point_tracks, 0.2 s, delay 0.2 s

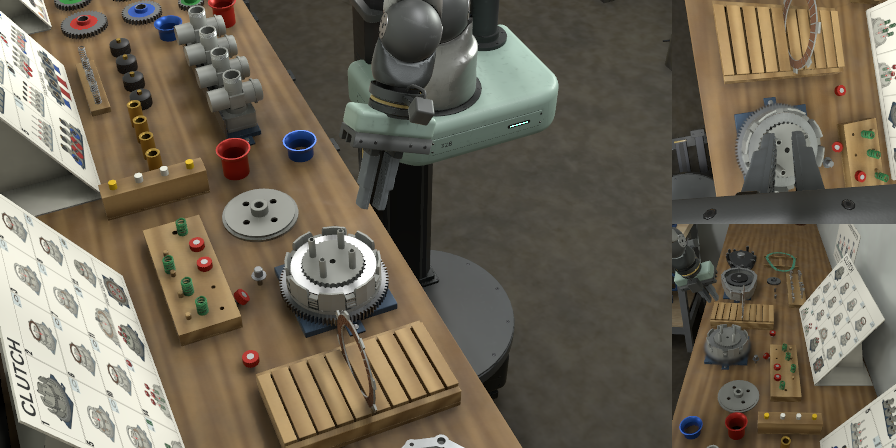R 47 -33 1253, -20 93 32, -90 -5 -42, 14. Base. Camera 1024, -5 -73 -68
0: (391.2, 109.9, 1.214)
1: (382.3, 198.7, 1.260)
2: (359.5, 197.1, 1.246)
base: (0.000, 0.000, 0.000)

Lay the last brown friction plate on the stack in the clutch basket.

0: (334.6, 134.5, 1.146)
1: (356.9, 224.1, 1.194)
2: (331.5, 229.8, 1.185)
